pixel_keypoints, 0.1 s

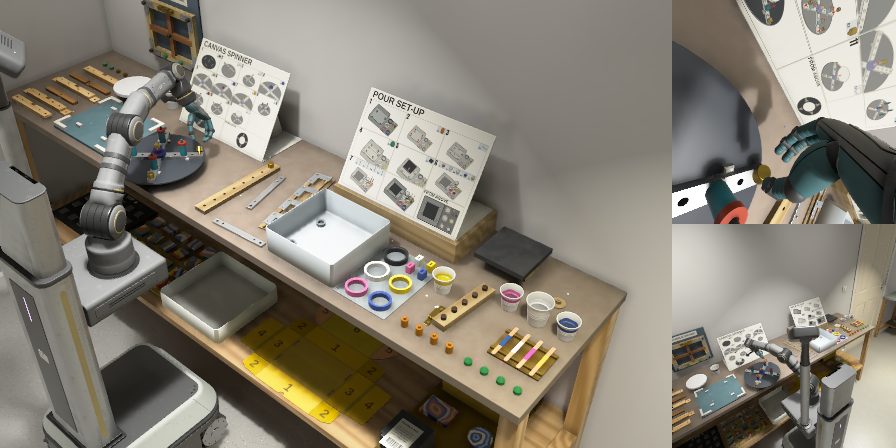R -439 -276 2507, -2 100 -2, 79 3 61, 29, tips 13 19 104, 20 60 105, 5 61 105. Base. Camera 2248, -1 -79 -61

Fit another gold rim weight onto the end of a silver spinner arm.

R364326500355380498371383501t500500500i500500500m500500500 B500500500
